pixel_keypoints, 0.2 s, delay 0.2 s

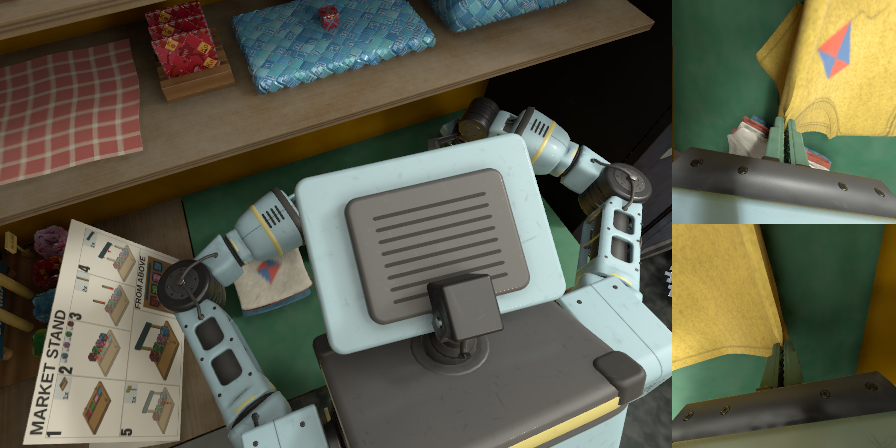R 294 -166 1113, -9 31 95, -50 -84 23, 3. L -40 9 1025, -9 32 94, 50 84 -23, 4. Base. Camera 980, -4 -52 -86

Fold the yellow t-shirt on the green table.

R627356473607386481604378477 L485465468478485477475477472 B500500500
